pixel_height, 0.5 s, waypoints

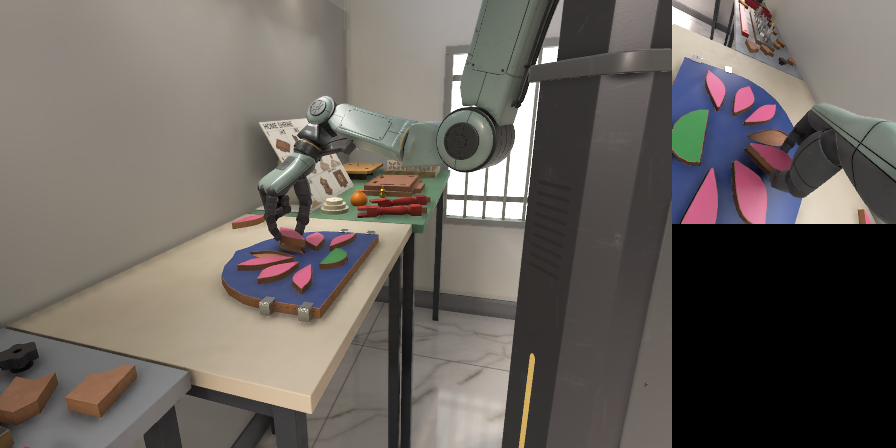R -113 248 804, 0 100 1, -83 0 -55, 18, tips 20 30 148, 20 81 150, 8 53 76, -13 51 68. Base. Camera 302, -1 28 96, 100 4 0

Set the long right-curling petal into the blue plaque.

R287231050499499499485t501510498i502491498m500500500r500500500 B500500500
